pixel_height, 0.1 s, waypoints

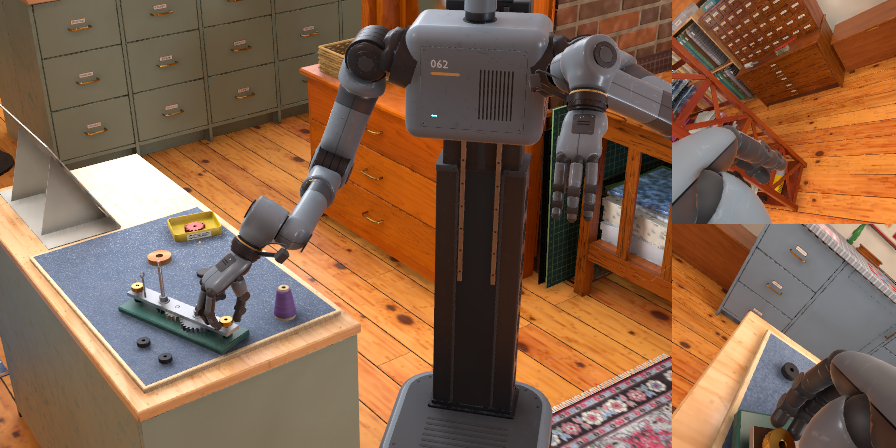R -252 1023 1605, 0 100 1, -89 0 -45, 27, tips 17 25 123, 25 69 125, 6 69 125, -13 40 63. L 352 659 1373, 1 100 0, 28 0 96, 96, tips 17 13 122, 29 -106 123, 6 -107 125, -18 -107 121. Base. Camera 1094, -1 45 89, 100 3 0

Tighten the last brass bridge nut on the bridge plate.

R225318071499471500501t500500500i500500500m500500500r500500504 L566195435500499500500
